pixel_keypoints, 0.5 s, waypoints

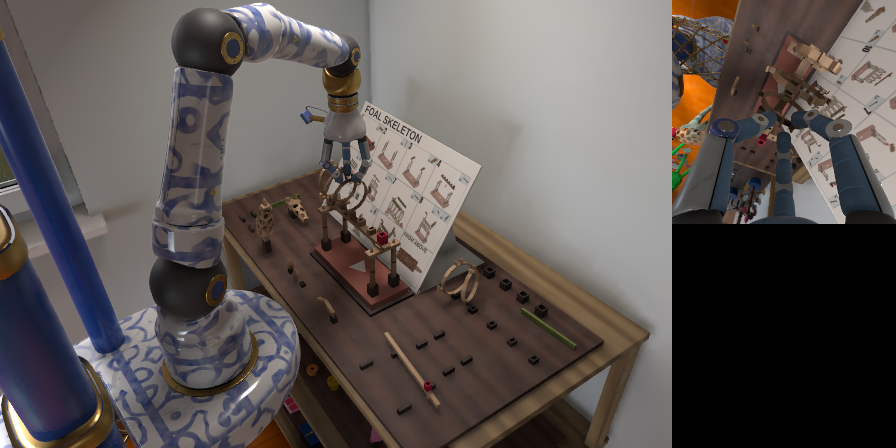R 24 -105 1127, 6 82 56, 87 -32 38, 20, tips 0 -18 146, 16 9 147, -16 9 146. Base. Camera 833, -6 -82 -57

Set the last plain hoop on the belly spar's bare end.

R539329446534416453545409451t500502500i497498500m503499500 B500500500
